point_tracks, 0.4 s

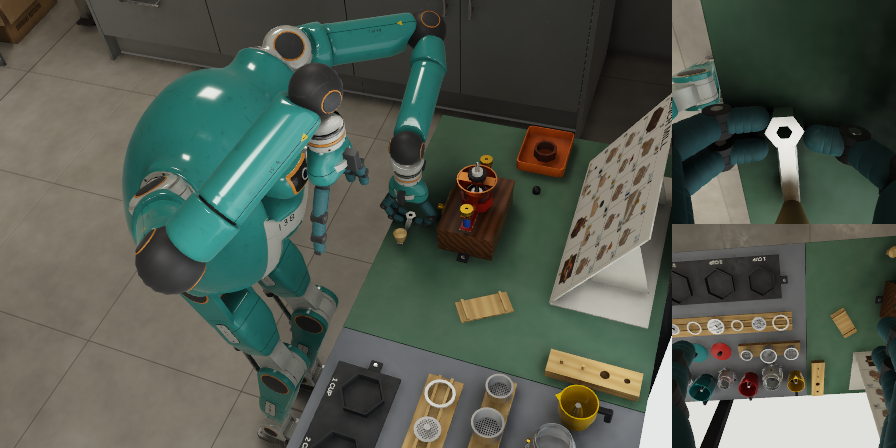R 4 -23 1191, 13 65 75, 40 -73 56, 126, tips 0 -75 146, 12 74 147, -12 74 147. L 170 -7 1779, 10 64 76, 87 31 -38, 22, tips 0 21 129, 12 -17 130, -12 -18 130. Base. Camera 1352, -12 -65 -75
0: (326.9, 152.1, 1.101)
1: (318.5, 243.3, 1.150)
2: (356.0, 174.9, 1.232)
3: (0.000, -0.075, 0.146)
4: (0.012, 0.074, 0.147)
5: (-0.012, 0.074, 0.147)
10: (407.3, 184.6, 1.687)
11: (417.2, 222.8, 1.771)
12: (400.7, 217.1, 1.787)
13: (0.000, 0.021, 0.129)
14: (0.012, -0.017, 0.130)
15: (-0.012, -0.018, 0.130)
base: (0.000, 0.000, 0.000)

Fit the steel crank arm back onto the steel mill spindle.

0: (327.1, 152.2, 1.101)
1: (318.6, 243.4, 1.150)
2: (356.1, 175.0, 1.232)
10: (407.1, 184.7, 1.688)
11: (415.5, 222.4, 1.773)
12: (401.8, 217.7, 1.786)
13: (0.000, 0.020, 0.129)
14: (0.012, -0.016, 0.131)
15: (-0.012, -0.010, 0.130)
